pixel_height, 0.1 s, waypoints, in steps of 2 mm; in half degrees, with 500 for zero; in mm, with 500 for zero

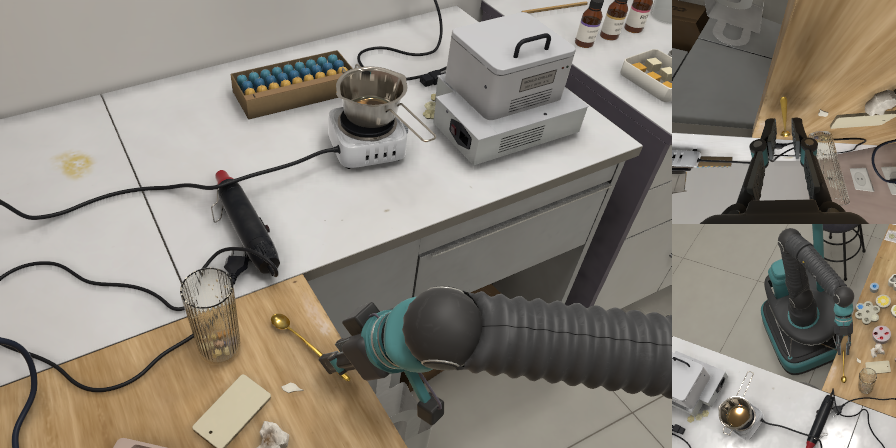R 8 710 460, -43 81 39, -68 0 -74, 19. Camera 1499, 0 71 70, 100 -1 0

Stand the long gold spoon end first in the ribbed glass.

R338355393500500500500
